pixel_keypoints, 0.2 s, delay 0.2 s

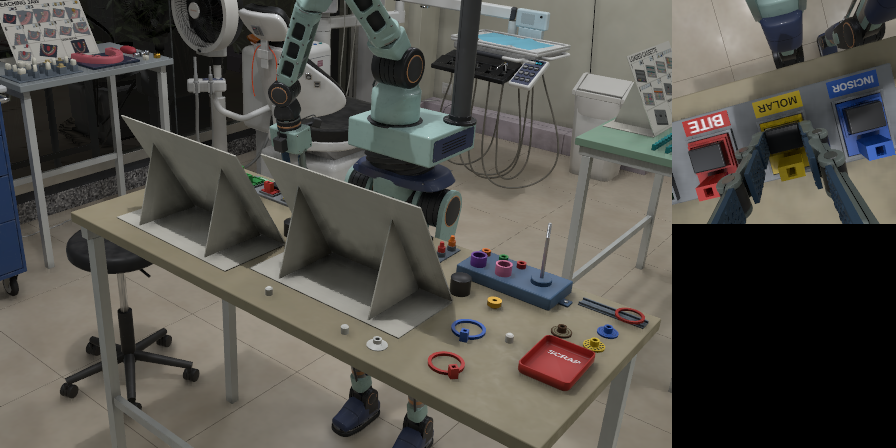R -104 -100 2078, 9 84 53, 75 29 -59, 35. Base. Camera 1676, 3 -91 -41

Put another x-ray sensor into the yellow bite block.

R456385500453439501469449498 B500500500
